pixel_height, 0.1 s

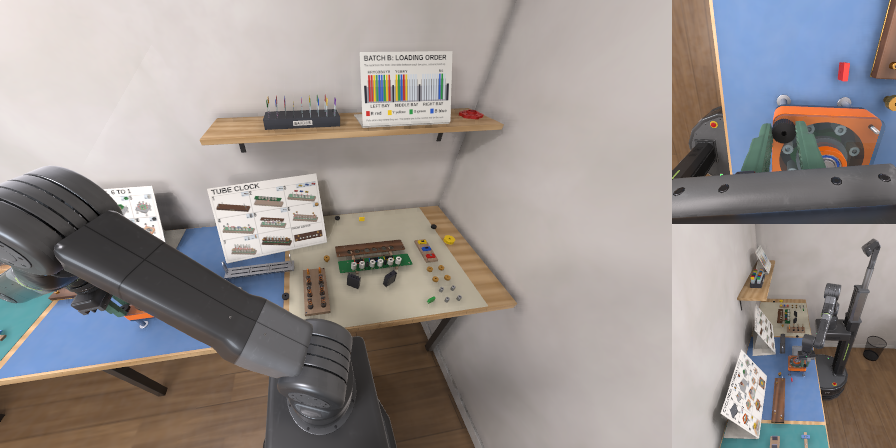R -616 612 327, 2 100 1, -27 0 96, 25. Base. Head -9 41. Camera 723, 0 66 75, 100 0 0

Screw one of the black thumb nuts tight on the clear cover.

R122306111500518500493 B500500500
